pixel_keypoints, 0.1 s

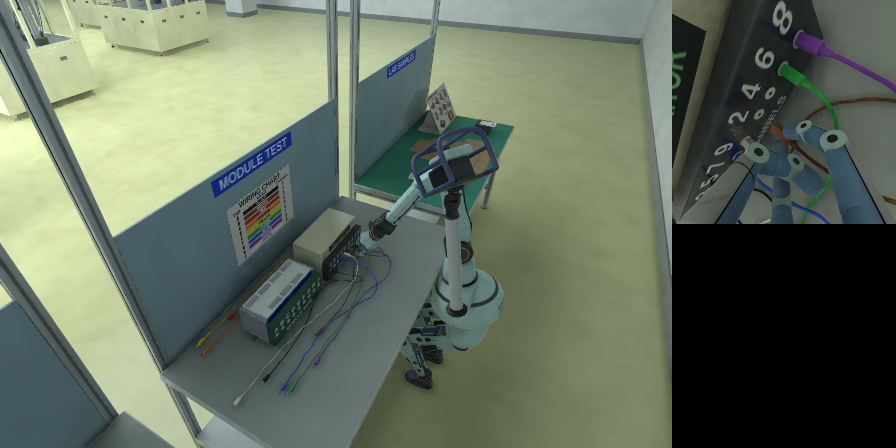R 107 127 1947, -46 50 73, 73 69 -1, 17, tips 0 28 100, 11 2 144, -11 2 144. Base. Camera 1350, -1 -79 -61

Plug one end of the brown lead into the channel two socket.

R534520500519534500522539500t500500500i479498489m520499489
